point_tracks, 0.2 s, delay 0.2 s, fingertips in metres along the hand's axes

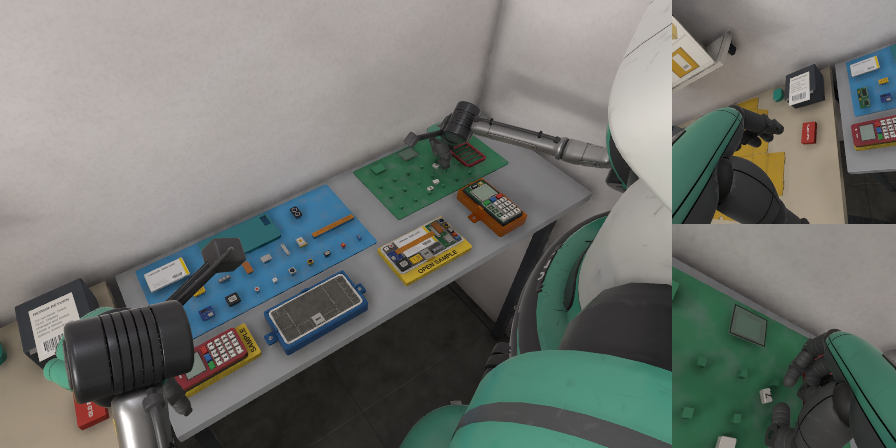R 253 -155 1174, 19 62 76, -20 -74 65, 8, tips 17 31 106, 18 63 108, 7 44 74, -10 40 66, -21 39 60. L -202 156 500, 4 66 75, 83 40 -39, 96, tips 15 12 123, 21 -106 124, 4 -106 125, -12 -107 122, -28 -104 102. Base. Camera 812, -3 -66 -75
0: (437.4, 121.0, 1.083)
1: (440.6, 163.2, 1.165)
2: (436.8, 155.8, 1.183)
3 thumb: (0.017, 0.031, 0.106)
4 index: (0.018, 0.063, 0.108)
5 middle: (0.007, 0.044, 0.074)
6 ring: (-0.010, 0.040, 0.066)
7 little: (-0.021, 0.039, 0.060)
10: (92.6, 313.4, 0.410)
11: (180.1, 403.4, 0.478)
12: (104.4, 345.2, 0.523)
13 thumb: (0.015, 0.012, 0.123)
14 index: (0.021, -0.106, 0.124)
15 middle: (0.004, -0.106, 0.125)
16 ring: (-0.012, -0.107, 0.122)
17 little: (-0.028, -0.104, 0.102)
base: (0.000, 0.000, 0.000)

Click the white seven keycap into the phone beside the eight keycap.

0: (435.7, 124.7, 1.080)
1: (441.8, 162.1, 1.171)
2: (433.6, 156.2, 1.186)
3 thumb: (0.017, 0.030, 0.106)
4 index: (0.017, 0.063, 0.108)
7 little: (-0.021, 0.039, 0.059)
10: (92.7, 313.5, 0.410)
11: (180.0, 403.5, 0.478)
12: (104.4, 345.2, 0.523)
